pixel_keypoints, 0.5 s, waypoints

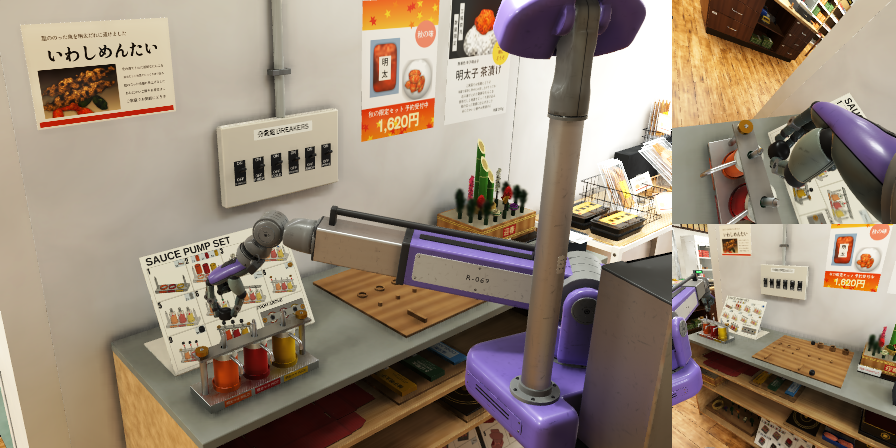R -249 195 1494, 1 93 36, -98 -6 18, 21, tips 15 29 122, 24 65 123, 5 65 123, -8 28 65, -17 31 57. Base. Camera 925, 0 -93 -36

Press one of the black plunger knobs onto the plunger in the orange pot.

R382570495390644496379643494t503530486i498484495m500483493r500500499l500500501 B500500500
